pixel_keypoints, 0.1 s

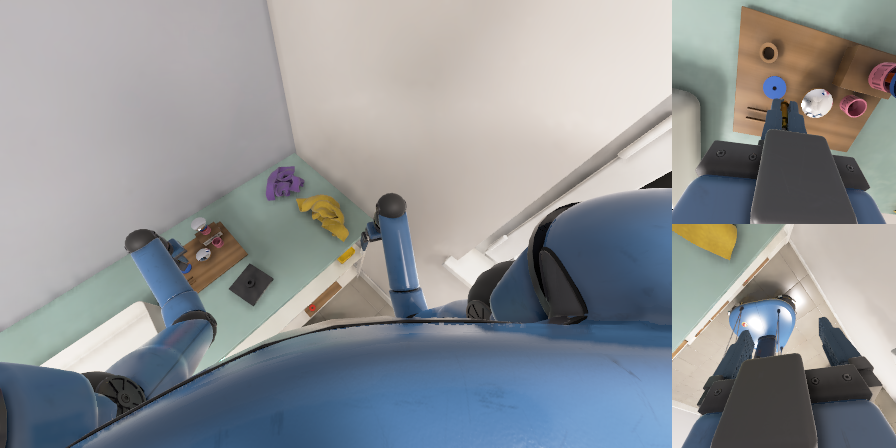R 147 66 805, 0 50 87, 97 -21 12, 94. L -572 138 849, -13 39 91, 67 -64 37, 11. Base. Camera 889, 0 -50 -87

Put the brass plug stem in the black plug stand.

R547501500 L342546493360555491356561496 B500500500
